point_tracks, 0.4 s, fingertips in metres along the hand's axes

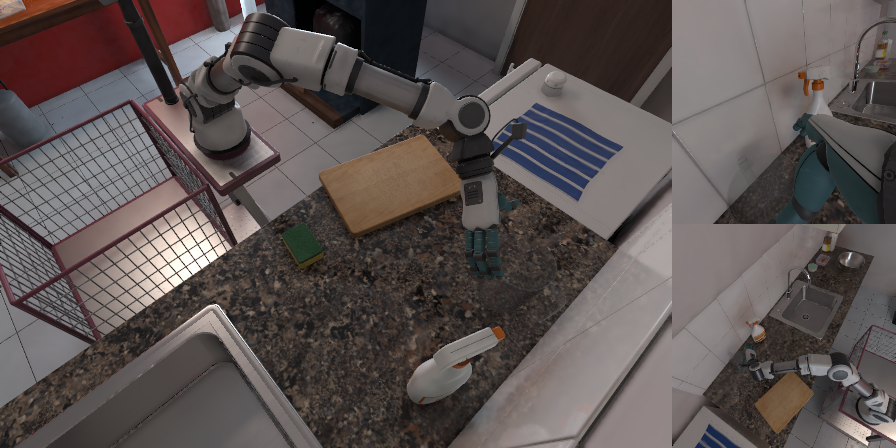R 318 32 703, 63 63 45, -42 77 -48, 96, tips 15 -36 106, 21 130 107, 4 131 108, -13 131 104. Camera 801, -4 -55 -83
0: (477.6, 197.0, 0.649)
1: (514.2, 216.3, 0.731)
2: (501.3, 266.1, 0.675)
3 thumb: (0.015, -0.036, 0.106)
4 index: (0.021, 0.130, 0.107)
5 middle: (0.004, 0.131, 0.108)
6 ring: (-0.013, 0.131, 0.104)

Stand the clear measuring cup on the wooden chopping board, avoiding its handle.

0: (488.8, 215.6, 0.672)
1: (523.2, 232.3, 0.754)
2: (511.5, 281.7, 0.698)
6 ring: (-0.013, 0.130, 0.104)
